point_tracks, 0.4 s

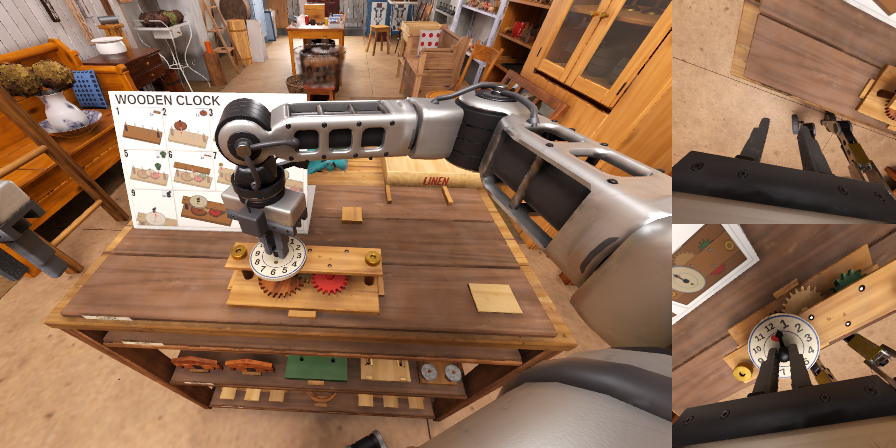R -103 42 444, 0 71 71, 94 25 -25, 15. L -395 58 335, 0 71 70, 100 -6 6, 40. Base. Head -23 45. Camera 467, 0 -71 -71
0: (261.7, 192.5, 0.360)
1: (266.8, 244.7, 0.449)
2: (284.6, 250.1, 0.440)
10: (-69.6, 194.7, 0.250)
11: (56.9, 265.5, 0.337)
12: (7.8, 268.8, 0.333)
base: (0.000, 0.000, 0.000)
head: (-0.397, 0.785)

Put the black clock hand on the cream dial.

0: (261.7, 192.6, 0.360)
1: (264.2, 242.3, 0.453)
2: (287.5, 252.7, 0.436)
10: (-69.3, 194.6, 0.250)
11: (57.1, 265.4, 0.337)
12: (7.9, 268.7, 0.333)
head: (-0.394, 0.785)
